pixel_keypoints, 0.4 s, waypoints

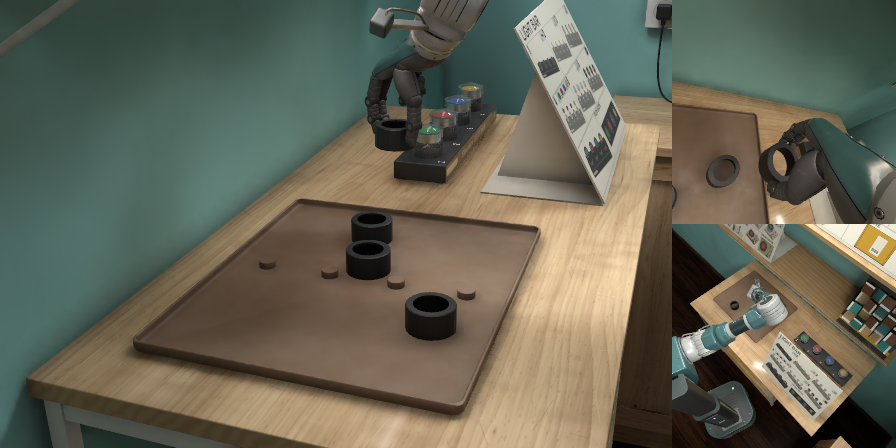R 85 -133 1188, 2 92 39, -53 -32 78, 51, tips 15 13 124, 24 80 125, 6 79 125, -10 42 56, -22 41 51. Base. Camera 494, -3 -92 -39

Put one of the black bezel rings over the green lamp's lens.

R582203609587326609575313601t501522496i499488498m500488497r500500500l501499501 B500500500
